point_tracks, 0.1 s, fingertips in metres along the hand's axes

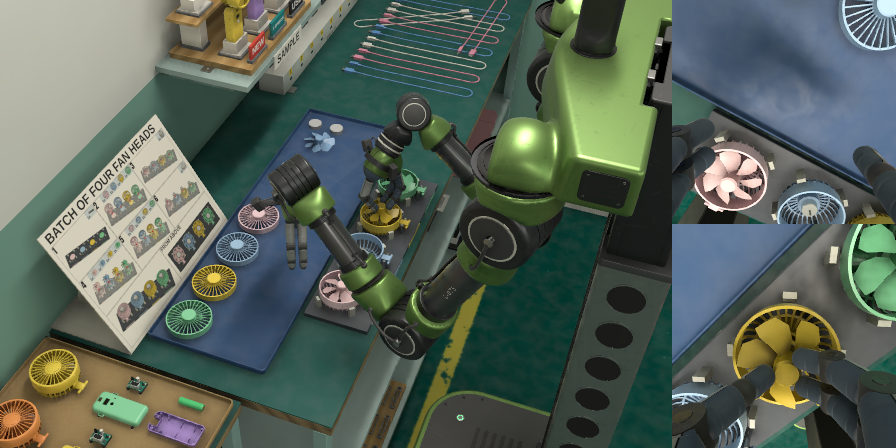R 100 -46 1920, -1 73 68, 85 -35 39, 13, tips 0 -15 145, 12 15 147, -12 15 146. L -81 37 1766, 0 74 67, -6 -67 74, 102, tips 0 61 145, 12 -59 147, -12 -59 147. Base. Camera 1348, 0 -73 -68
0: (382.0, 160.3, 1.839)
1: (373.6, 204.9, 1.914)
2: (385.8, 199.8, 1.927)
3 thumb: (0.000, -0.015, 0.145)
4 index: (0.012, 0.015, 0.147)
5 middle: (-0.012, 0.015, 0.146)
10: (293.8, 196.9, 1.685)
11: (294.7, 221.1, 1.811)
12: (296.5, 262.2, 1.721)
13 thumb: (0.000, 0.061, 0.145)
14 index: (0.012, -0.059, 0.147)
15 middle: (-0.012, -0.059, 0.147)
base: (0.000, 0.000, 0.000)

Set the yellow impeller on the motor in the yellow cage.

0: (382.0, 164.4, 1.845)
1: (375.9, 207.7, 1.923)
2: (383.4, 204.6, 1.931)
3 thumb: (0.000, -0.009, 0.143)
4 index: (0.012, 0.010, 0.145)
5 middle: (-0.012, 0.010, 0.145)
10: (293.8, 196.9, 1.685)
11: (294.8, 221.2, 1.811)
12: (296.5, 262.2, 1.721)
